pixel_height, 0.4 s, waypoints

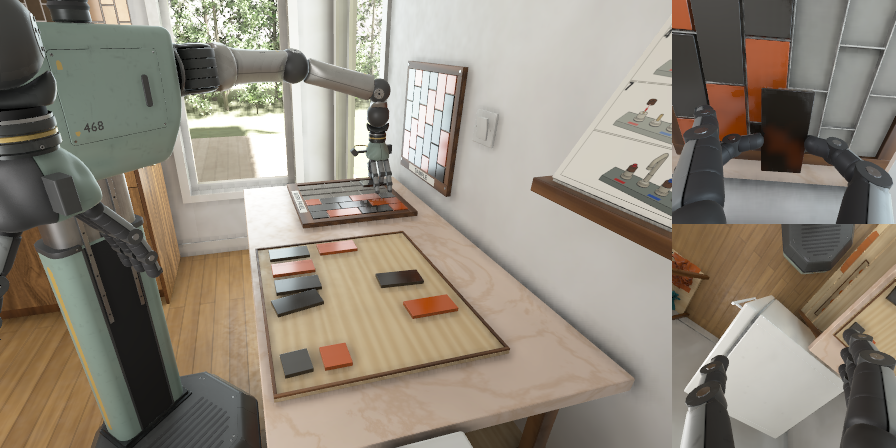R -267 230 317, 0 100 0, 51 0 86, 126, tips 0 -75 145, 23 74 147, 0 74 147, -23 74 147. L 141 458 1285, 1 100 -2, -24 2 97, 42, tips 0 31 130, 23 -84 143, 0 -29 131, -23 -78 144. Base. Camera 520, 0 44 90, 100 0 0

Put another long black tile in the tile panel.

R072291290500500500500 L374181055499500501485t500488495i500495496m500518493r500500500 B500500500
